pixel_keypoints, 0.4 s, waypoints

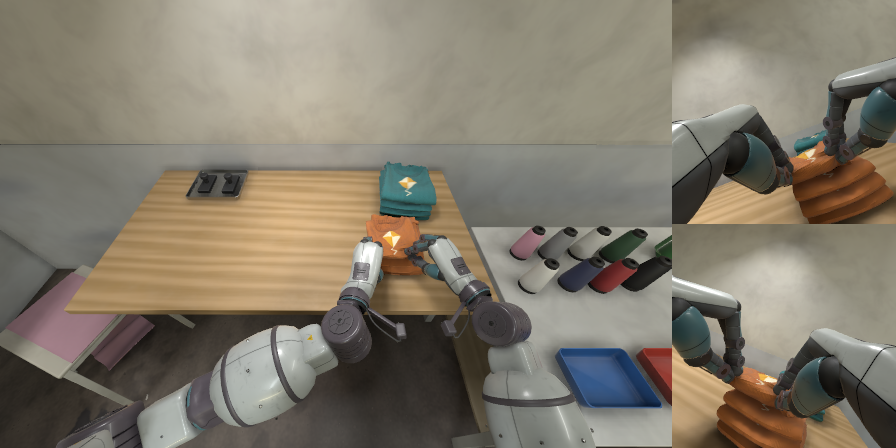R 207 79 701, -38 -1 92, -11 -99 -6, 0, tips 20 48 154, 30 63 155, 5 62 154. L 109 81 695, 30 -5 95, -1 100 6, 0, tips 19 -48 154, 28 -61 154, 5 -61 154. Base. Head 0 48. Camera 672, 0 -67 -74

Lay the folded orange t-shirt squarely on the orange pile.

R614557493580552496579541496t505533486i498480491m501490495 L533559504543551501544540502t505467487i501518492m502510495 B500500500
